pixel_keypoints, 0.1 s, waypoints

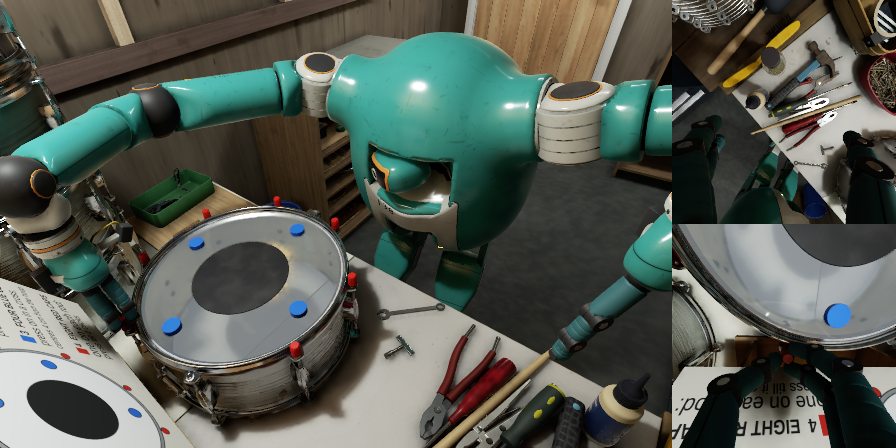R -334 142 569, 14 79 60, 81 25 -52, 3, tips 0 -10 146, 12 13 147, -12 6 146. L 301 111 380, 8 78 62, -98 17 -9, 126, tips 0 75 146, 12 -74 146, -12 -74 146. Base. Camera 1378, -7 -77 -64

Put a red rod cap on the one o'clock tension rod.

R238551499276630504287643496t500495500i500505500m500505500 L851531500726682501853640500t500500500i500500500m500500500 B500500500
